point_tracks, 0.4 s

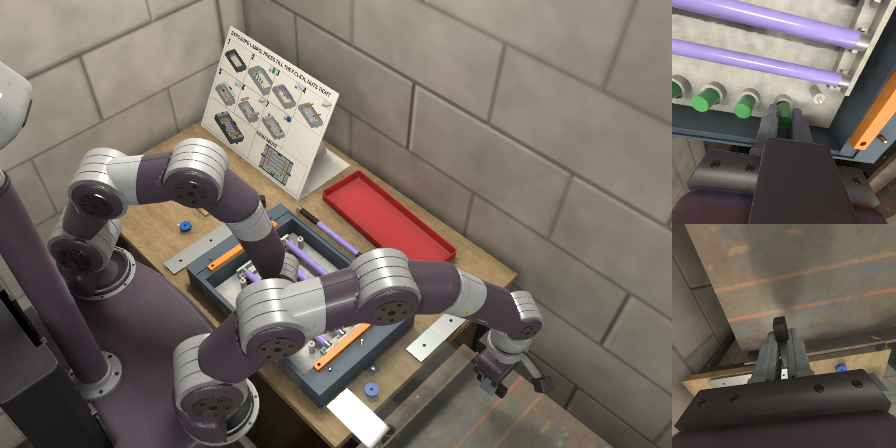R 291 295 1227, -1 66 75, -72 51 -47, 14. L -100 238 1383, 1 66 75, 70 53 -48, 20. Base. Camera 1241, -1 -66 -75
0: (504.5, 348.0, 1.137)
1: (496.9, 376.0, 1.235)
2: (485.9, 387.4, 1.219)
10: (283.1, 304.0, 1.293)
11: (293.4, 342.4, 1.374)
12: (280.8, 330.9, 1.393)
base: (0.000, 0.000, 0.000)

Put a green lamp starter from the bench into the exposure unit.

0: (505.0, 347.0, 1.137)
1: (495.6, 376.9, 1.232)
2: (486.7, 386.0, 1.219)
10: (283.0, 306.9, 1.301)
11: (291.7, 343.5, 1.384)
12: (282.3, 334.8, 1.398)
